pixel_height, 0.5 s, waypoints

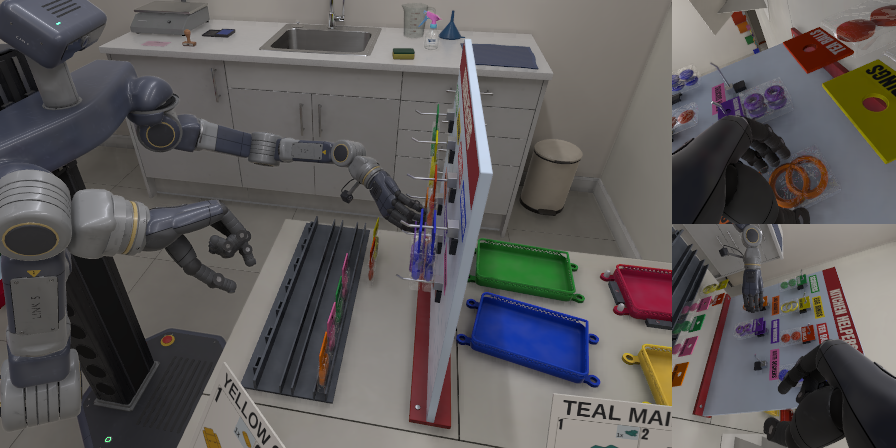R -130 405 439, 59 80 -11, 47 -23 86, 16, tips 15 25 125, 15 68 126, 7 44 74, -10 41 66, -21 39 60. L 195 621 847, 92 35 -16, 18 -2 98, 53, tips 15 -11 125, 21 -79 125, 4 -79 125, -12 -78 122, -27 -78 109. Base. Camera 788, 0 60 80, 100 0 0

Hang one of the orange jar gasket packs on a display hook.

R237269383500500500499t500500500i500500500m500500500l500500500 L420217167500500500504t500502500i500497500m500497500r500497500l500497500 B500500500
